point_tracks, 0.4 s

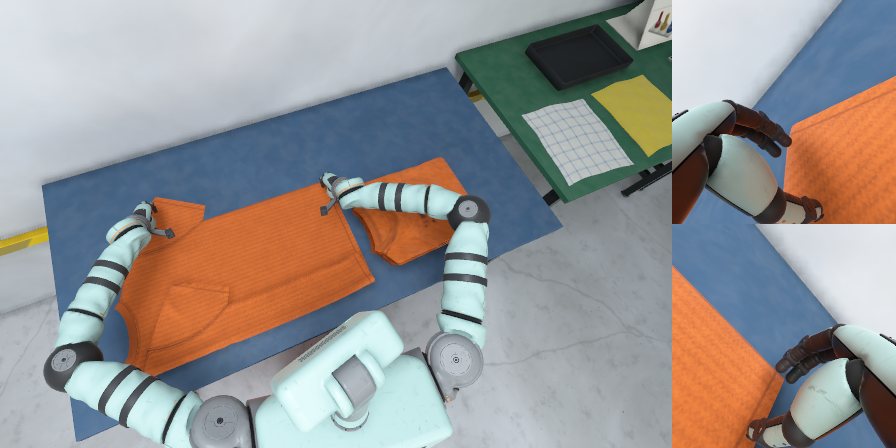R -24 -97 1099, -9 35 93, -40 -87 29, 47, tips 12 10 104, 18 69 105, 3 69 105. L -523 -9 1025, -10 30 95, 33 91 -25, 52, tips 12 -7 105, 18 -72 105, 3 -72 105. Base. Camera 1821, 6 -41 -91
0: (330.2, 173.2, 0.987)
1: (331.5, 200.9, 1.089)
2: (323.2, 182.8, 1.108)
3: (0.012, 0.010, 0.104)
4: (0.018, 0.069, 0.105)
5: (0.003, 0.069, 0.105)
10: (136.4, 205.8, 0.911)
11: (156.7, 231.4, 1.016)
12: (151.6, 208.8, 1.034)
13: (0.012, -0.007, 0.105)
14: (0.018, -0.072, 0.105)
15: (0.003, -0.072, 0.105)
base: (0.000, 0.000, 0.000)

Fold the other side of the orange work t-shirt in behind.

0: (324.9, 162.7, 1.009)
1: (327.6, 192.3, 1.108)
2: (319.3, 174.9, 1.131)
4: (0.018, 0.070, 0.105)
5: (0.003, 0.070, 0.105)
10: (134.3, 189.9, 0.937)
11: (154.5, 220.1, 1.035)
12: (150.9, 198.0, 1.061)
13: (0.012, -0.005, 0.105)
14: (0.018, -0.073, 0.105)
15: (0.003, -0.073, 0.105)
